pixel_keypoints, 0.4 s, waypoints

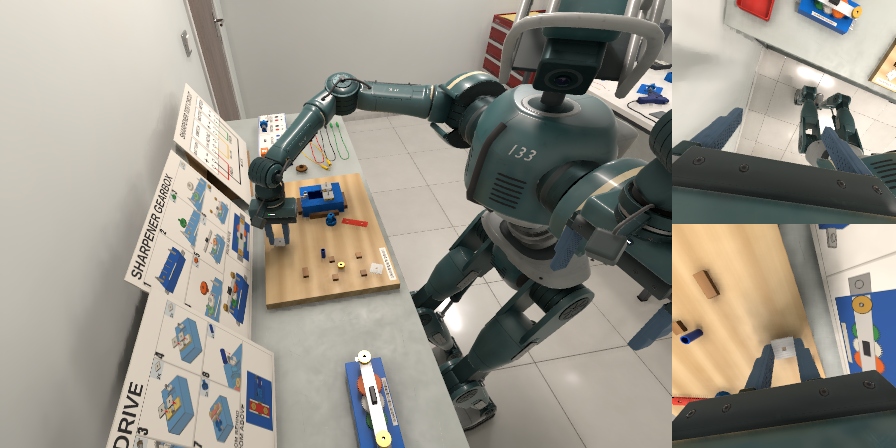R -149 39 948, 4 74 67, -100 4 2, 29. L 317 88 436, 5 74 67, -29 -63 72, 110. Base. Camera 706, -5 -74 -67

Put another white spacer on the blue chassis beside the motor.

R473399547484454544469456541 L811497500 B500500500
